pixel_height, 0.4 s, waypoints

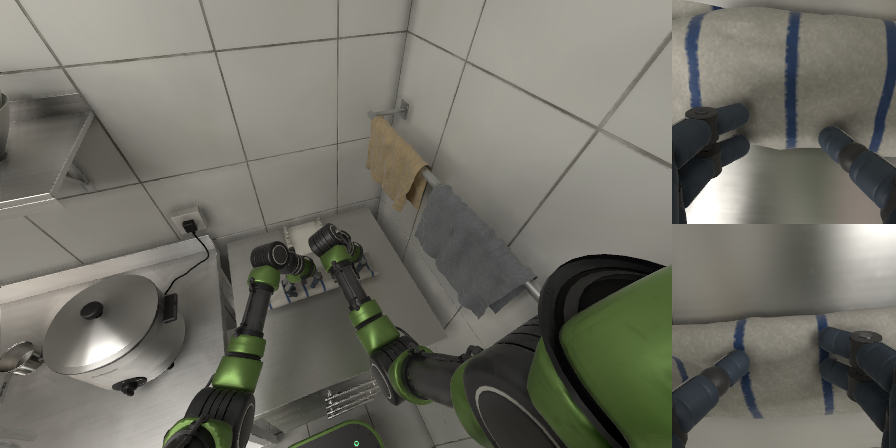R 39 800 491, -1 100 5, -94 1 -34, 45, tips 0 -31 145, 12 31 146, -12 31 147. L -105 800 439, -2 100 5, 94 0 34, 45, tips 0 32 146, 12 -31 146, -12 -30 146. Base. Head -20 48. Camera 1115, 0 74 67, 100 0 0

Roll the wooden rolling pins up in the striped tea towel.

R344267314500500500501t500500500i500500501m500500500 L300280314500500500501t500500500i500501500m500500500 B500500500
